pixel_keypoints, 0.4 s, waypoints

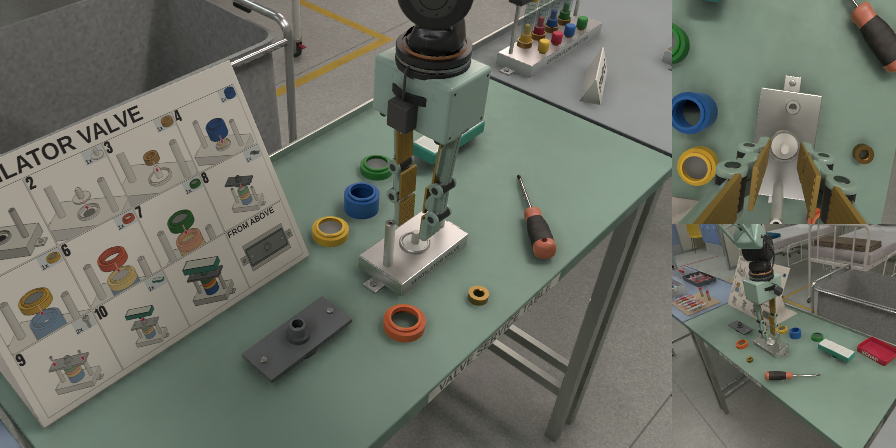R 114 -13 1013, 0 75 66, 71 46 -53, 34. Camera 736, 0 -75 -66

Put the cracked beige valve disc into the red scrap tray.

R598282504572387498609402509
